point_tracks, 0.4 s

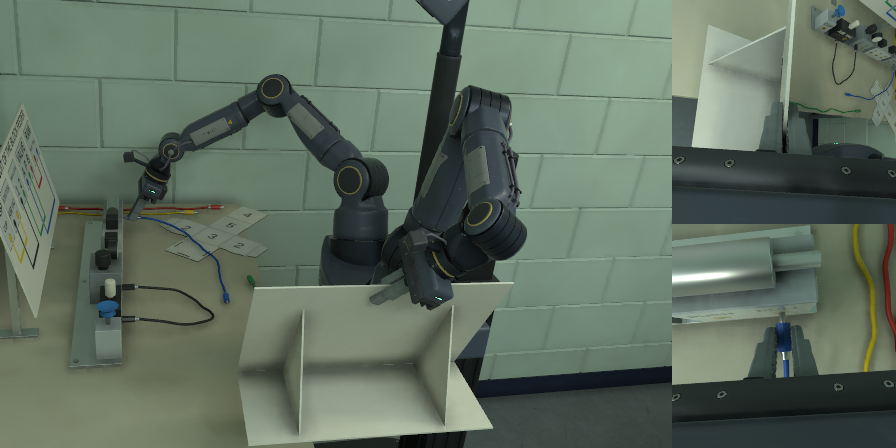R -557 -25 2036, -53 81 26, -24 -43 87, 14. L 67 112 1168, -72 46 52, -13 -83 55, 3. Base. Camera 1788, 10 -90 -42
0: (153.1, 177.9, 2.005)
1: (132.6, 216.4, 2.022)
2: (132.6, 211.2, 2.051)
10: (437.2, 260.5, 1.105)
11: (376.1, 287.4, 1.174)
12: (378.4, 300.1, 1.161)
base: (0.000, 0.000, 0.000)

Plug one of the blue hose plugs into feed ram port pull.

0: (146.5, 177.4, 2.000)
1: (126.0, 215.0, 2.022)
2: (126.1, 211.8, 2.039)
10: (438.4, 260.5, 1.104)
11: (377.2, 287.8, 1.173)
12: (379.4, 299.1, 1.162)
base: (0.000, 0.000, -0.001)
